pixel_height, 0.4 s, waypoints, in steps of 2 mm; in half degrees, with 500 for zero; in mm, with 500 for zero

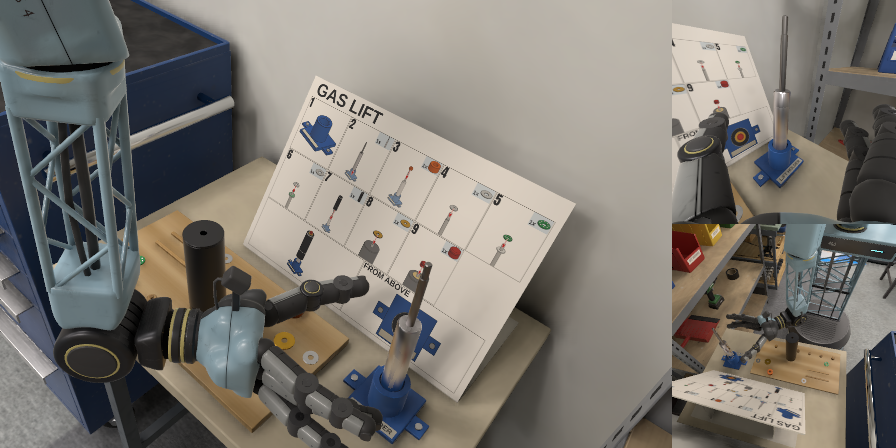R 79 501 376, 100 2 4, 4 0 -100, 152, tips 0 -89 177, 30 116 163, 0 91 178, -30 122 159. Camera 1393, 7 65 76, 99 -11 0

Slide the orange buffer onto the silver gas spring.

R352331456501501505491t500506499i500508494m500490500r500502498
